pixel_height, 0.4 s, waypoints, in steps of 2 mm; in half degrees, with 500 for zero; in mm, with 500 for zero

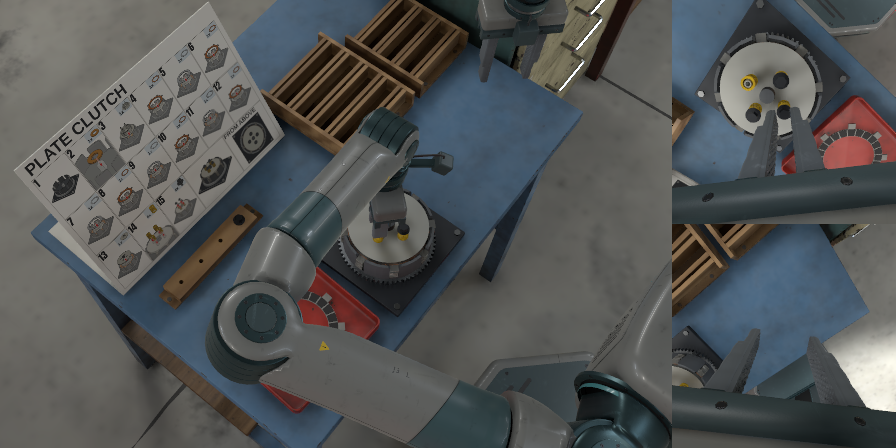R 287 1162 861, 0 100 0, 99 0 11, 60. L 73 1237 610, 0 100 0, 15 0 -99, 17. Camera 2140, 0 90 44, 100 0 0

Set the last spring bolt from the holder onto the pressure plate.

R504070489500500500500 L320206460500427500503
